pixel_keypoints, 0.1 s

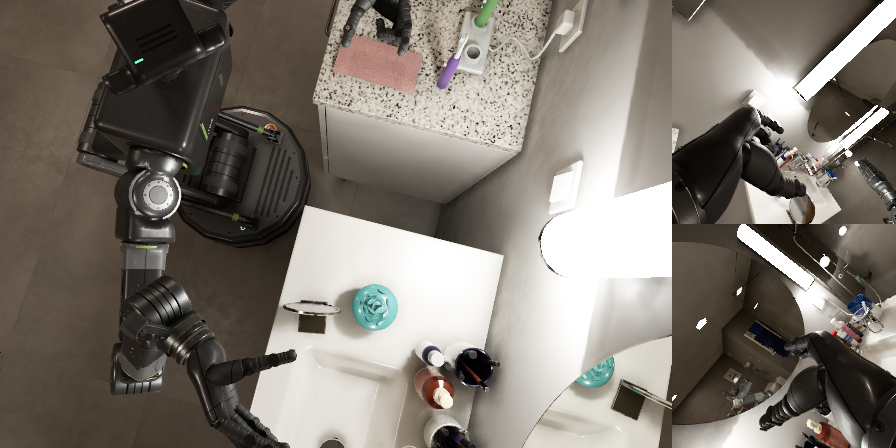R -68 228 588, 99 6 -13, -8 98 -18, 96, tips 15 -12 123, 21 106 124, 4 106 125, -13 107 122, -28 104 102. L 65 -297 763, -26 96 -13, -95 -23 21, 55, tips 15 2 125, 15 -93 126, 6 -43 74, -10 -40 66, -21 -39 60. Camera 1031, 0 -13 -99

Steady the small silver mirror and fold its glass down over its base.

R354742520446680542439821517 L533145459497242468534252472t500490501i500509501m500500500r500500500l500500500
